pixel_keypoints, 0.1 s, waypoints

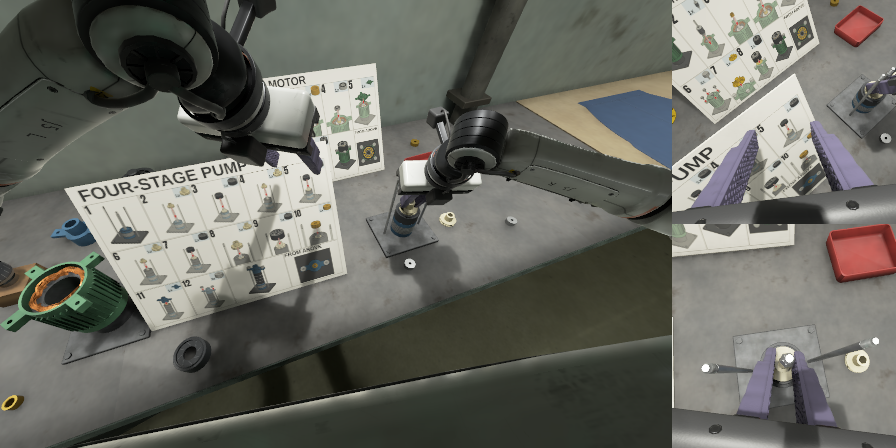R 174 -52 564, -2 20 98, 100 -3 3, 20. L -67 -100 391, 15 7 99, 97 20 -16, 63. Base. Camera 529, 0 -61 -79

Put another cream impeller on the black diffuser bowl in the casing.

R594437501563465501584465501 L423356501482412500434400501 B500500500
